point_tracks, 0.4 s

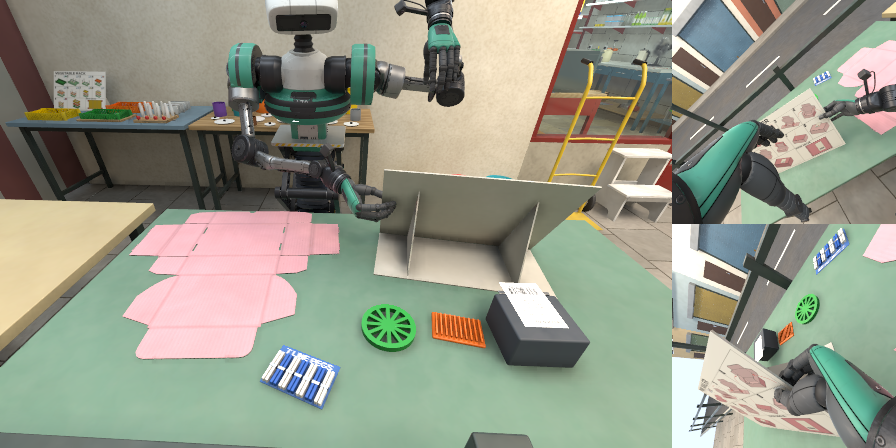R 138 -54 769, 99 9 -14, -14 87 -47, 0, tips 15 40 124, 20 53 125, 4 53 125, -13 53 121, -28 52 109. L 251 -374 812, 0 85 53, 5 -53 85, 96, tips 15 12 123, 21 -106 124, 4 -106 125, -13 -107 122, -28 -104 102. Base. Camera 1297, 1 -85 -53
0: (342.6, 197.8, 0.786)
1: (390.0, 198.1, 0.774)
2: (389.6, 204.8, 0.765)
3: (0.015, 0.040, 0.124)
4: (0.020, 0.053, 0.125)
5: (0.004, 0.053, 0.125)
6: (-0.013, 0.053, 0.121)
7: (-0.028, 0.052, 0.109)
10: (437.2, 28.4, 0.748)
11: (425.1, 79.1, 0.861)
12: (434.3, 85.2, 0.763)
13: (0.015, 0.012, 0.123)
14: (0.021, -0.106, 0.124)
15: (0.004, -0.106, 0.125)
16: (-0.013, -0.107, 0.122)
17: (-0.028, -0.104, 0.102)
base: (0.000, 0.000, 0.000)

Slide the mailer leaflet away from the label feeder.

0: (343.3, 197.9, 0.786)
1: (390.8, 198.2, 0.774)
2: (390.3, 204.9, 0.765)
3: (0.017, 0.053, 0.119)
4: (0.020, 0.046, 0.122)
5: (0.004, 0.049, 0.123)
6: (-0.013, 0.052, 0.120)
7: (-0.027, 0.051, 0.108)
10: (438.1, 28.7, 0.749)
11: (425.7, 79.4, 0.861)
12: (435.0, 85.5, 0.763)
base: (0.000, 0.068, 0.000)
